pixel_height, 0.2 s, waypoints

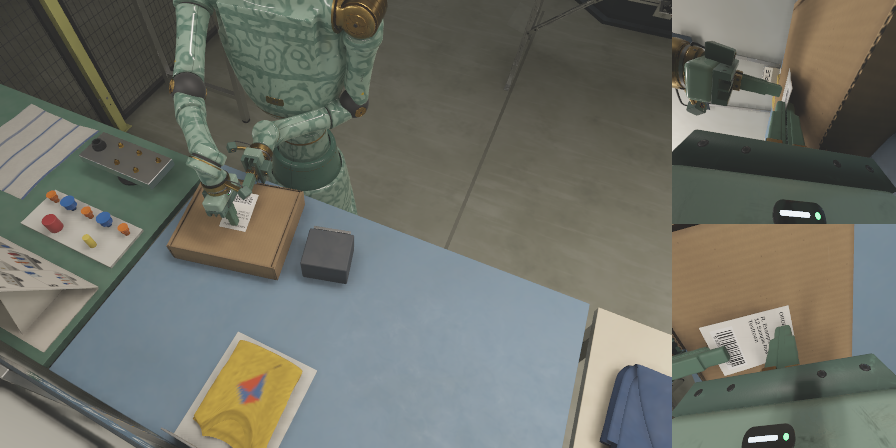R -296 972 673, 11 99 -12, -24 -10 -97, 0. L -279 977 762, -25 14 -96, 4 99 14, 0. Base. Camera 1060, -2 83 56, 100 3 0

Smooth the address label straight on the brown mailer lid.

R233220083 L243193083499500500501 B500500500
